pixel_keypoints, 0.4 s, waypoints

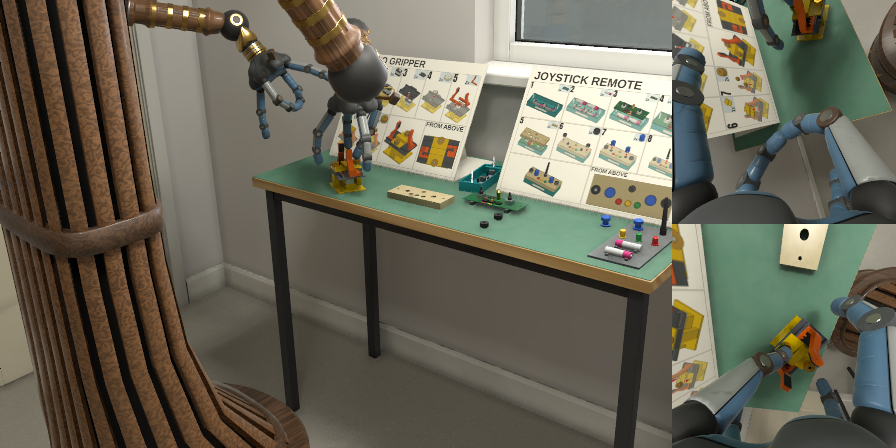R 52 -174 1897, 5 93 37, -97 13 -18, 72, tips 0 3 177, 95 0 179, 0 95 179, -94 0 179. L -100 -310 2088, 61 79 6, -38 36 -85, 0, tips 0 8 162, 131 0 169, 0 -8 162, -131 0 169. Base. Camera 629, -6 -93 -37

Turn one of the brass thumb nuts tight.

R517325501536401481503392520t500497502i500500500m500499501r500500500 L435275500t500498499i500500500m500503498r500500500 B500500500
